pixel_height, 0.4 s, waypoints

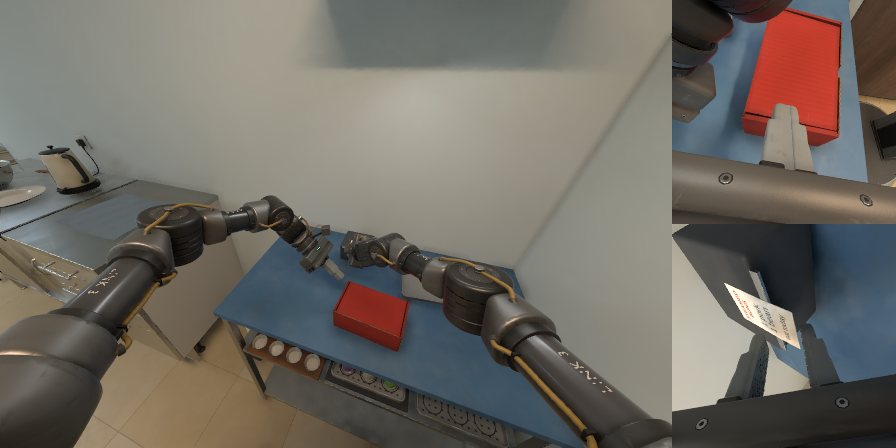R 59 584 647, -19 64 74, -23 71 -67, 31. L 10 529 472, 70 64 -31, -41 0 -91, 0. Base. Camera 670, 0 58 82, 100 0 0

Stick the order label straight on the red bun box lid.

R350248090500500500469 L338274141500500500501 B500500500
